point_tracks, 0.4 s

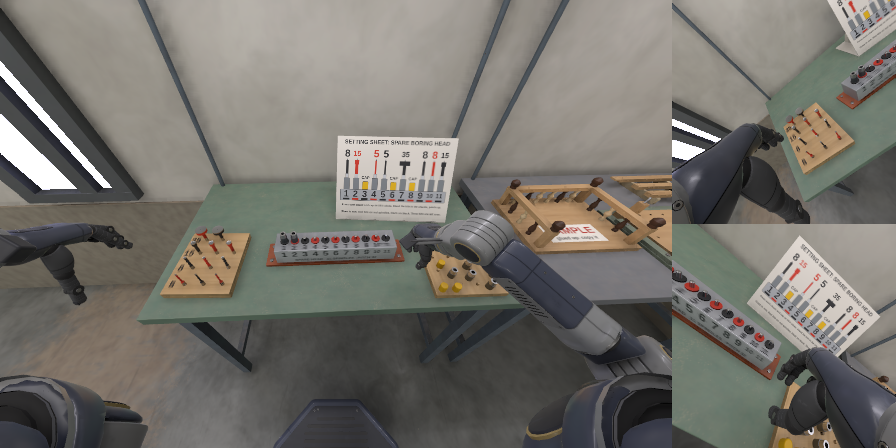R 210 85 586, -1 70 72, -5 -72 69, 38, tips 15 21 124, 24 73 125, 6 73 125, -10 40 66, -22 39 59. L -439 84 422, 0 70 72, 0 72 -70, 96, tips 15 12 123, 21 -106 124, 4 -106 125, -13 -107 122, -28 -104 102. Base. Head 0 46. Camera 616, 0 -70 -72
0: (429.4, 223.7, 0.500)
1: (418.6, 264.8, 0.566)
2: (412.1, 246.7, 0.606)
3: (0.015, 0.021, 0.124)
4: (0.024, 0.073, 0.125)
5: (0.006, 0.073, 0.125)
6: (-0.010, 0.040, 0.066)
7: (-0.022, 0.039, 0.059)
10: (42.8, 222.9, 0.336)
11: (77.7, 296.5, 0.382)
12: (122.6, 243.4, 0.463)
13: (0.015, 0.012, 0.123)
14: (0.021, -0.106, 0.124)
15: (0.004, -0.106, 0.125)
16: (-0.013, -0.107, 0.122)
17: (-0.028, -0.104, 0.102)
base: (0.000, 0.000, 0.000)
head: (-0.003, 0.798)

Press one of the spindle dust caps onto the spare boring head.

0: (469.1, 237.0, 0.494)
1: (453.6, 277.1, 0.560)
2: (444.7, 258.1, 0.600)
3: (0.014, 0.020, 0.124)
5: (0.006, 0.072, 0.124)
10: (42.8, 222.8, 0.336)
11: (77.6, 296.4, 0.382)
12: (122.5, 243.3, 0.463)
head: (-0.004, 0.799)
